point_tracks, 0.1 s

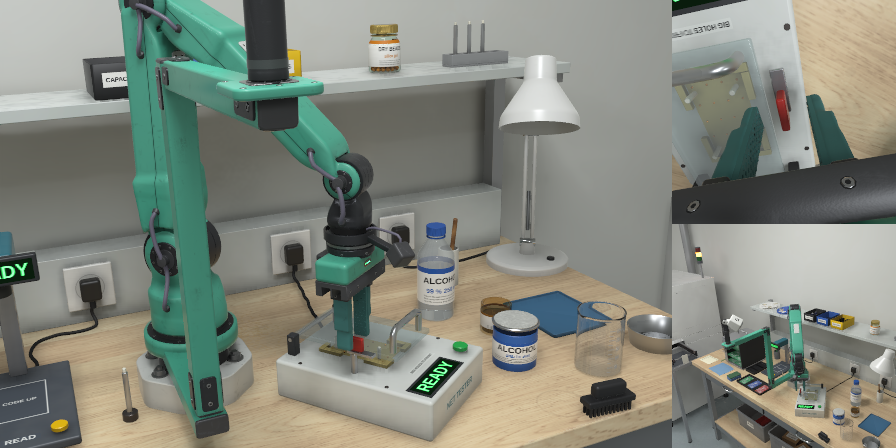R 24 149 997, 4 95 30, -49 28 -83, 38. Camera 560, -4 -95 -30
0: (349.8, 249.3, 0.961)
1: (362.3, 324.1, 1.021)
2: (342.3, 341.0, 0.973)

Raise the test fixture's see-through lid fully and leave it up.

0: (356.0, 229.0, 0.959)
1: (362.7, 304.4, 1.021)
2: (354.2, 321.9, 0.968)
